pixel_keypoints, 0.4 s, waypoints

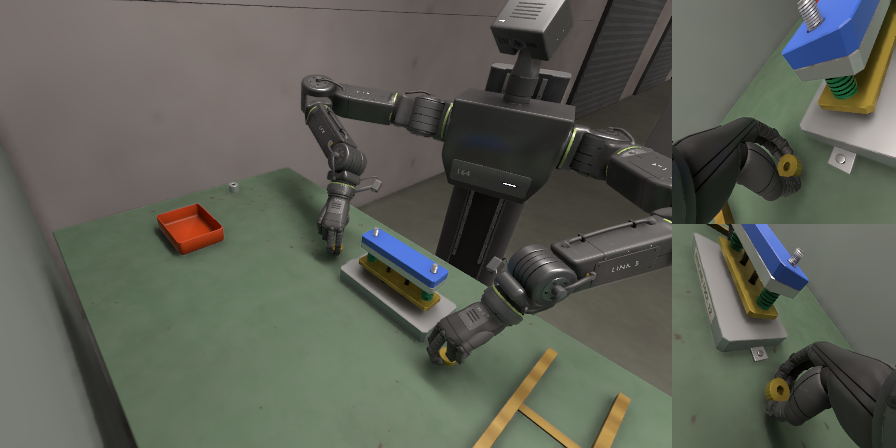R 1 53 840, -7 84 54, -25 51 -82, 25, tips 12 19 104, 20 56 106, 5 56 106, -8 36 47, -18 35 42. L 190 220 604, -7 84 54, 97 -7 22, 25, tips 12 -20 104, 20 -57 105, 5 -58 105, -9 -36 47, -18 -35 43. Camera 1368, 7 -84 -54

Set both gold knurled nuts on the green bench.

R504465498502522502497540495t500497500i500503500m500503500r500500500l500499500 L629615498624688499597693497t501503500i500497500m500497500r500500500l500500500
